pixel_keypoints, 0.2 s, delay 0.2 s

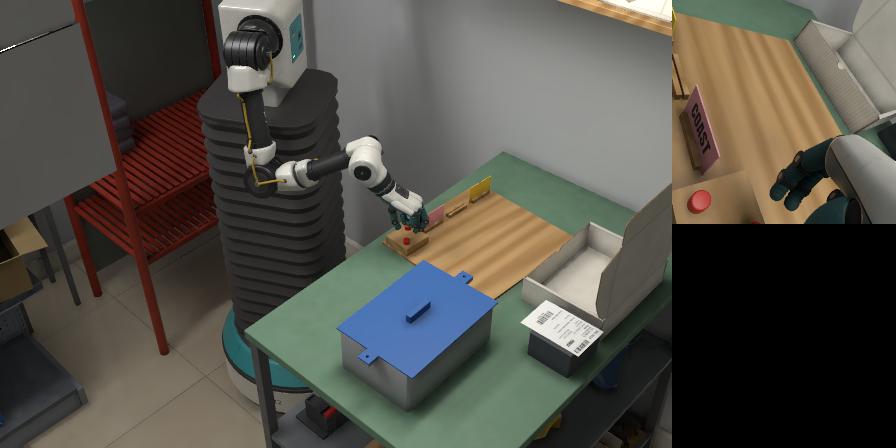R 184 5 2187, 4 78 63, 99 7 -15, 31, tips 15 24 124, 24 70 126, 7 70 125, -10 40 66, -21 40 59. Base. Camera 2321, -5 -78 -63

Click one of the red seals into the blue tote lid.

R570448501559503501582505501t499499500m500500500r500500500l500500499 B500500500
